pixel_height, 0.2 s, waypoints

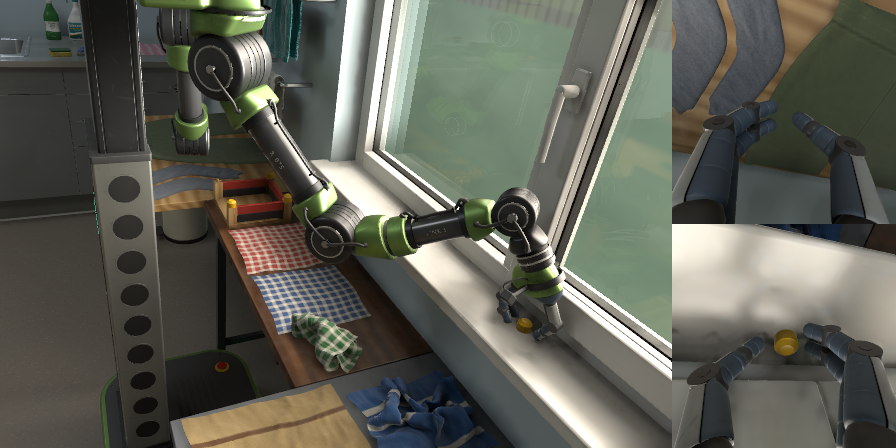R 420 603 780, 13 98 17, -62 -6 78, 43, tips 0 -31 145, 12 29 146, -12 30 147. L -468 650 1884, 0 100 0, -56 0 83, 16, tips 0 17 146, 12 -15 146, -12 -15 146. Base. Camera 822, 5 48 88, 99 -10 0

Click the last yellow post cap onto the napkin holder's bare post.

R525322218500500500501t500500500i500501500m500500500 L190118173500500500499t500500499i500500500m500500500 B500500500
